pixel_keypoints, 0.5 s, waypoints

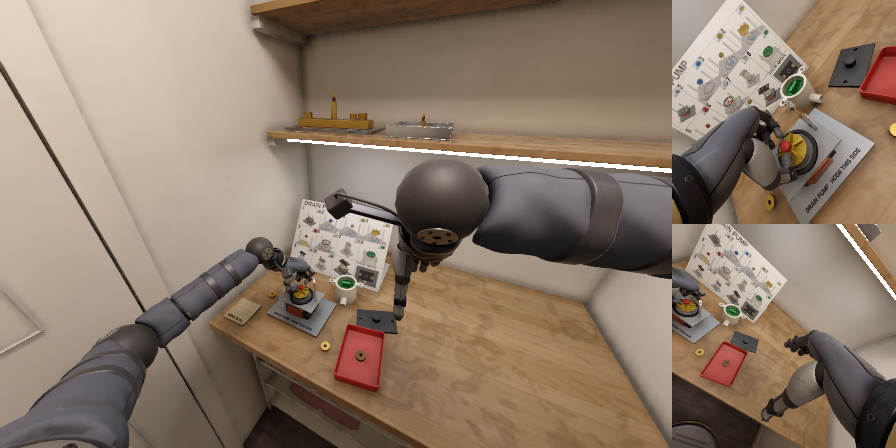R 114 103 378, 0 88 48, 38 -44 81, 96, tips 15 -12 123, 21 106 124, 4 106 125, -13 107 122, -28 104 102. L -120 214 751, 0 88 47, -73 33 -61, 15, tips 18 -26 107, 17 -68 108, 7 -44 71, -10 -40 62, -21 -39 56. Base. Camera 653, 0 -88 -48

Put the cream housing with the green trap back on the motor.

R578496499561628500570559500t500500500 L461545490457593486469584495t500500500i500500500m500500503r500500504l500500503
